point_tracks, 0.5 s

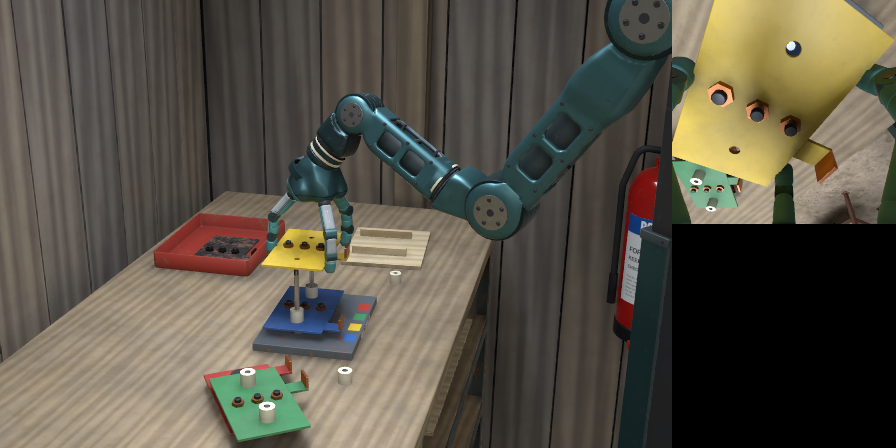R -30 41 1535, 0 94 34, 98 7 -20, 125, tips 0 -78 152, 58 34 153, -58 34 153. Base. Camera 1555, 0 -94 -34
0: (316.0, 178.8, 1.494)
1: (274.5, 244.7, 1.549)
2: (359.7, 251.4, 1.520)
3: (0.000, -0.078, 0.152)
4: (0.058, 0.034, 0.153)
5: (-0.058, 0.034, 0.153)
base: (0.000, 0.000, 0.000)

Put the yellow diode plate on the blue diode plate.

0: (315.8, 182.6, 1.495)
1: (278.5, 248.5, 1.549)
2: (354.8, 254.7, 1.523)
3: (0.000, -0.067, 0.154)
4: (0.052, 0.029, 0.154)
5: (-0.052, 0.028, 0.154)
